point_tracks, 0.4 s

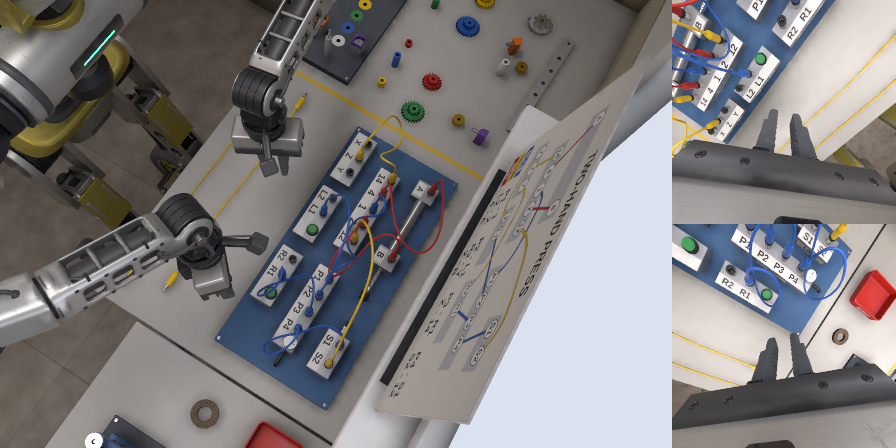R -181 100 1022, 11 50 86, 25 83 -51, 19. L -106 -101 1105, 5 45 89, -99 -7 9, 19. Base. Camera 1163, 8 -32 -94
0: (203.3, 250.5, 0.919)
1: (223.0, 273.7, 1.032)
2: (226.6, 294.3, 1.012)
10: (265.2, 126.6, 0.998)
11: (264.7, 165.5, 1.107)
12: (286.1, 166.8, 1.103)
base: (0.000, 0.000, 0.000)

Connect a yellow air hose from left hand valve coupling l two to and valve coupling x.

0: (188.0, 237.0, 0.907)
1: (192.4, 269.5, 1.014)
2: (200.2, 288.2, 0.995)
10: (266.1, 111.8, 1.008)
11: (269.2, 136.6, 1.127)
12: (289.7, 140.0, 1.122)
